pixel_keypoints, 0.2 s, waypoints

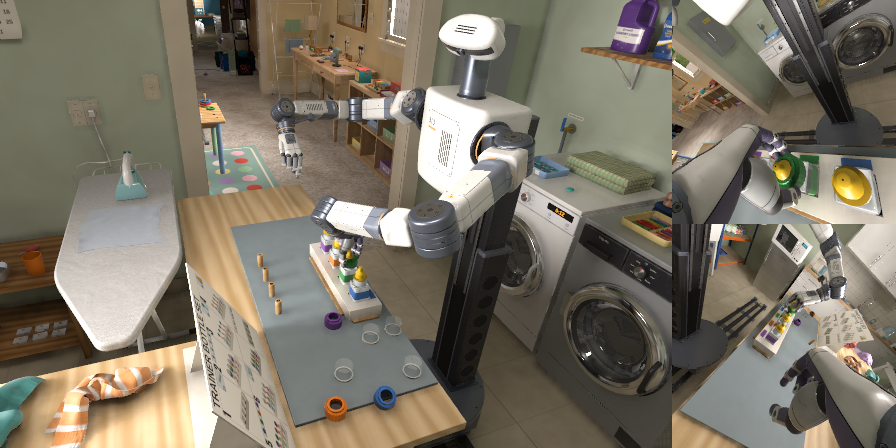R -145 -186 1584, -4 87 50, 35 48 -80, 16, tips 15 25 124, 15 69 126, 6 43 74, -10 40 66, -22 39 59. L 40 102 1303, -4 86 51, -55 40 -73, 42, tips 15 -17 124, 24 -74 125, 6 -74 125, -10 -43 56, -22 -42 51. Base. Camera 866, 4 -86 -50

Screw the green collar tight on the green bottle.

R458374500457420497460423503t500500500i500500500m500500500r500500500l500500499 L515498501506553510520548491t501483497i499509499m500508498r500500500l500500500
